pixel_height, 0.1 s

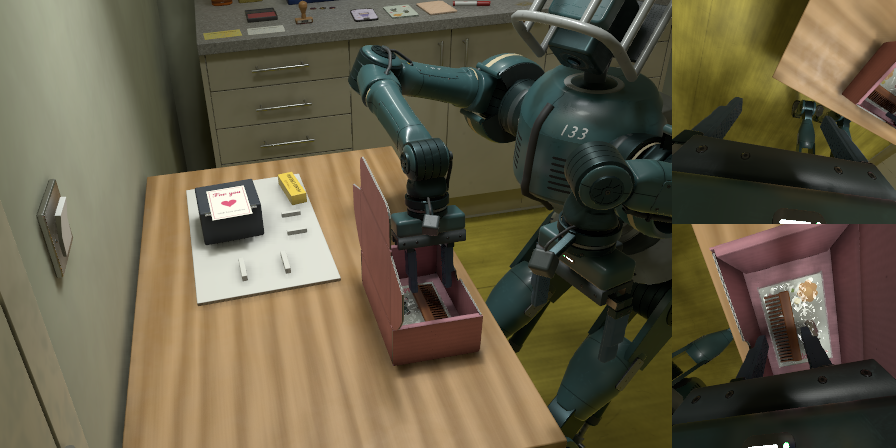R 123 695 907, 4 98 -20, -98 0 -19, 46. L 270 580 662, 0 100 0, -45 0 90, 110. Base. Camera 760, -2 54 84, 100 5 0

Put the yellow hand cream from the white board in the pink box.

R428260099501499501506 L571321181 B500500500
